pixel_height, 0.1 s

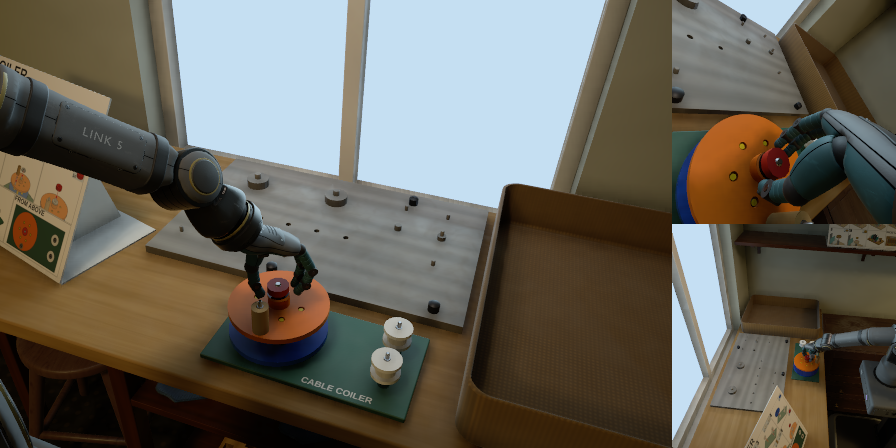R -55 512 595, -1 100 0, 95 1 32, 37, tips 12 15 104, 20 64 105, 5 64 106. Base. Camera 613, 2 56 83, 100 -4 0

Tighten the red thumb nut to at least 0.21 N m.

R277287100499462501496t501502500i500497500m500496499
